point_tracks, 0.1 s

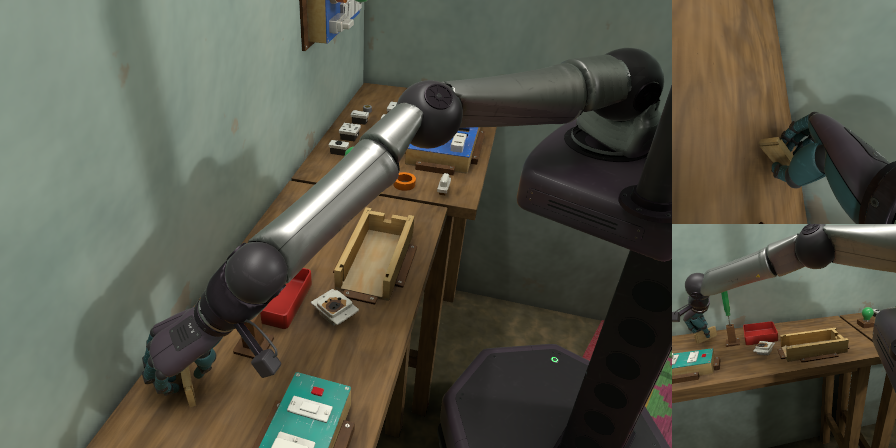R -220 225 804, -13 57 81, -88 31 -36, 24, tips 15 28 124, 21 66 125, 4 66 125, -13 65 122, -28 68 109. Camera 682, -2 -80 -60
0: (176.6, 344.5, 0.707)
1: (199.2, 370.6, 0.812)
2: (170.0, 382.7, 0.797)
3: (0.015, 0.028, 0.124)
4: (0.021, 0.066, 0.125)
5: (0.004, 0.066, 0.125)
6: (-0.013, 0.065, 0.122)
7: (-0.028, 0.068, 0.109)

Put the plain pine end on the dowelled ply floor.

0: (176.6, 344.4, 0.707)
1: (196.9, 371.5, 0.811)
2: (172.4, 381.7, 0.798)
3: (0.015, 0.032, 0.124)
4: (0.021, 0.063, 0.125)
5: (0.004, 0.062, 0.125)
6: (-0.013, 0.059, 0.122)
7: (-0.028, 0.062, 0.109)
